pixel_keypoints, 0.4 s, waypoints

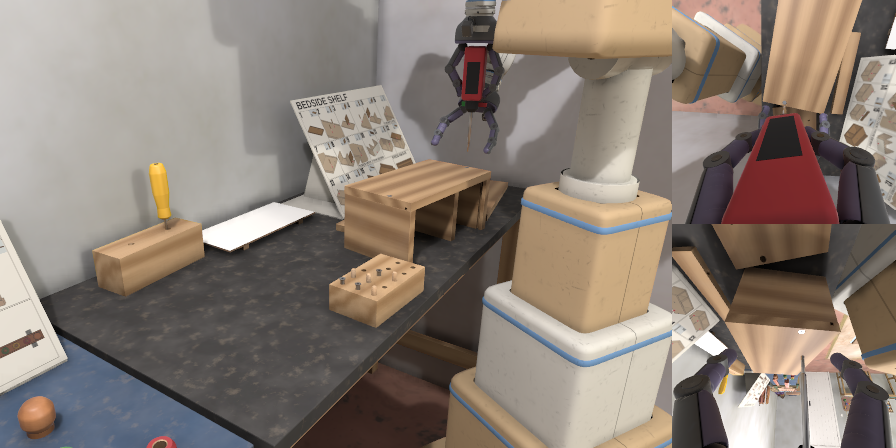R 281 -180 1172, -41 89 -21, 78 23 -58, 110, tips 0 -63 146, 0 63 147. L 291 -282 1106, 1 94 34, -88 -16 45, 35, tips 0 27 144, 0 -24 145. Base. Camera 430, 0 -93 -36

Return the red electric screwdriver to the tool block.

R643307506602371511652382515t500501500i500500500 L640210500626300497644301503t500455472i500559454
